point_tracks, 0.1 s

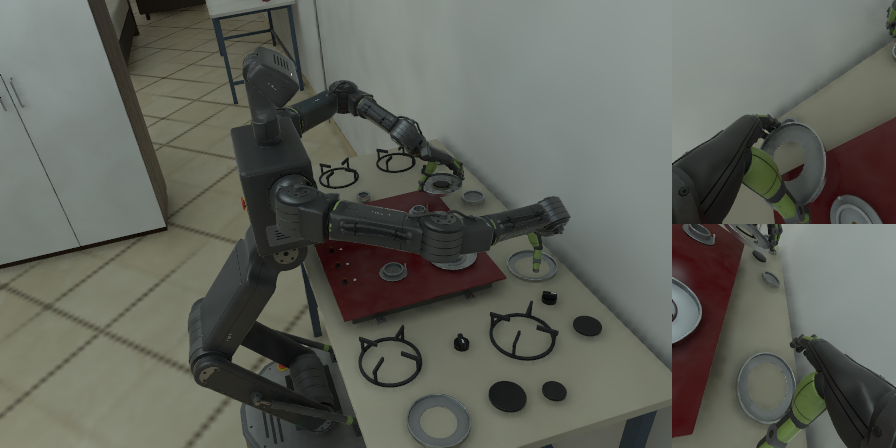R 516 74 1439, 12 81 57, 20 -58 79, 96, tips 15 -30 112, 21 123 113, 4 124 114, -13 124 110, -29 120 89. L 324 -124 1692, 14 82 56, -94 29 -19, 96, tips 15 22 117, 21 -115 119, 4 -115 120, -13 -109 121, -28 -104 102. Base. Camera 983, -11 -82 -56
0: (536.1, 213.7, 1.370)
1: (534.0, 265.6, 1.393)
2: (530.3, 238.0, 1.485)
3: (0.015, -0.030, 0.112)
4: (0.021, 0.123, 0.113)
5: (0.004, 0.124, 0.114)
6: (-0.013, 0.124, 0.110)
7: (-0.029, 0.120, 0.089)
10: (439.1, 147.8, 1.625)
11: (423.2, 187.8, 1.681)
12: (457.3, 177.6, 1.703)
13: (0.015, 0.022, 0.117)
14: (0.021, -0.115, 0.119)
15: (0.004, -0.115, 0.120)
16: (-0.013, -0.109, 0.121)
17: (-0.028, -0.104, 0.102)
base: (0.000, 0.000, 0.000)

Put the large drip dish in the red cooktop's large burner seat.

0: (536.1, 213.7, 1.381)
1: (534.2, 265.2, 1.404)
2: (530.5, 237.8, 1.495)
3: (0.015, -0.031, 0.112)
4: (0.021, 0.124, 0.113)
5: (0.004, 0.123, 0.114)
7: (-0.029, 0.120, 0.090)
10: (427.0, 153.5, 1.596)
11: (410.9, 193.9, 1.652)
12: (445.8, 183.7, 1.674)
13: (0.012, 0.014, 0.120)
14: (0.020, -0.104, 0.123)
15: (0.004, -0.109, 0.121)
16: (-0.011, -0.102, 0.123)
17: (-0.028, -0.106, 0.102)
